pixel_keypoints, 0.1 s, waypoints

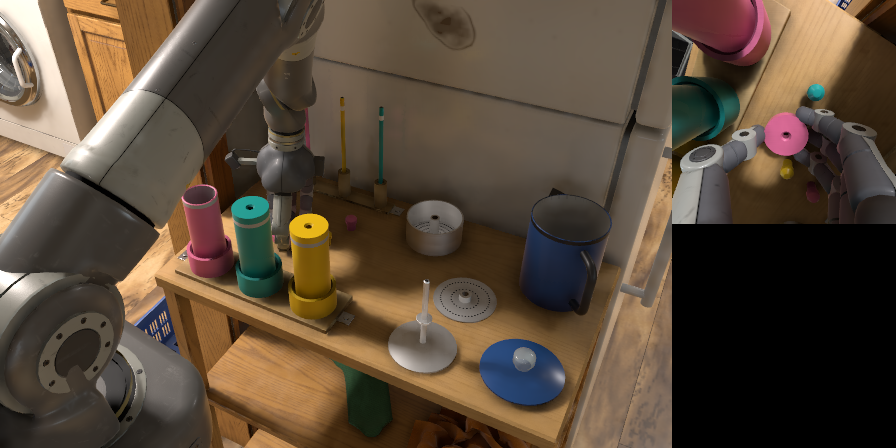R -90 9 1248, -4 82 58, 7 -57 82, 52, tips 0 -36 175, 30 24 178, 0 40 178, -30 25 176. Base. Camera 823, -3 -78 -62

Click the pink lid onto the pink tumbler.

R449402486446502491450475482t500526492i500482494m500479496r500497499 B501500500
